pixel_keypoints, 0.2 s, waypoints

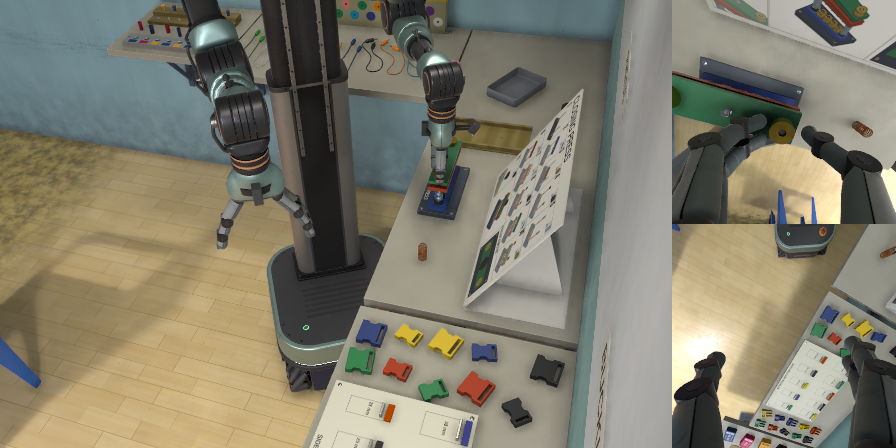R -119 15 1146, 7 73 68, 98 -18 9, 126, tips 0 -75 146, 12 74 147, -12 74 147. L 236 -122 1550, 8 73 68, -9 68 -73, 38, tips 0 28 145, 12 -27 147, -12 -27 146. Base. Camera 1102, -8 -73 -68

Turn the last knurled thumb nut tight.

R418430500387524500471500500i500500500m500500500 L603354500602430502602409499t500498500i500502500m500502500 B500500500
